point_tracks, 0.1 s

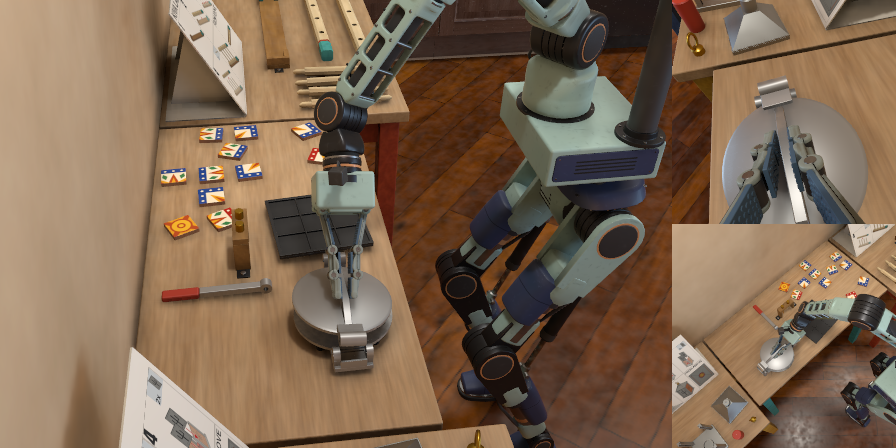R 14 99 1231, 2 100 -10, -99 1 -17, 12. Base. Camera 914, 0 -79 -61
0: (342.1, 210.6, 1.242)
1: (353.5, 284.9, 1.234)
2: (334.2, 285.3, 1.228)
base: (0.000, 0.000, 0.000)

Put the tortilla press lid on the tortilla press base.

0: (342.8, 210.4, 1.243)
1: (350.7, 284.7, 1.234)
2: (338.4, 285.0, 1.230)
